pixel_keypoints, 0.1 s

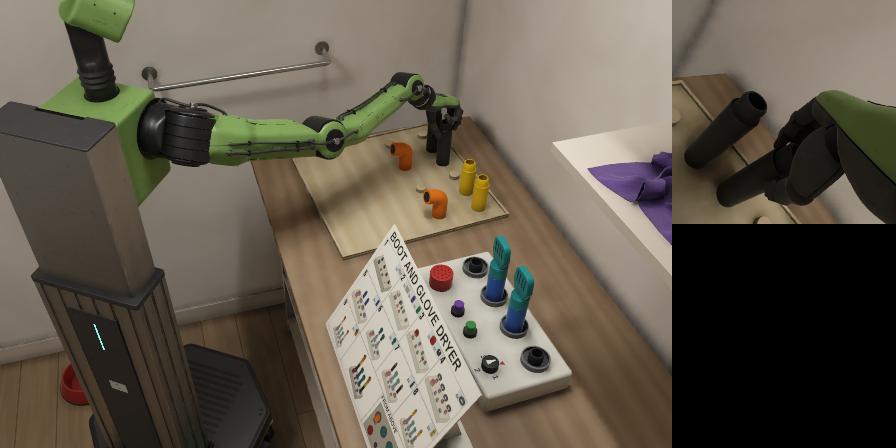R 302 -262 1878, 26 74 61, 79 -53 31, 35, tips 15 19 125, 24 68 125, 6 69 125, -10 40 66. Base. Camera 1187, -2 -75 -67

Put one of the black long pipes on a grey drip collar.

R601299499603361501613350498t501515497i499495498m500494498r500500498 B500500500
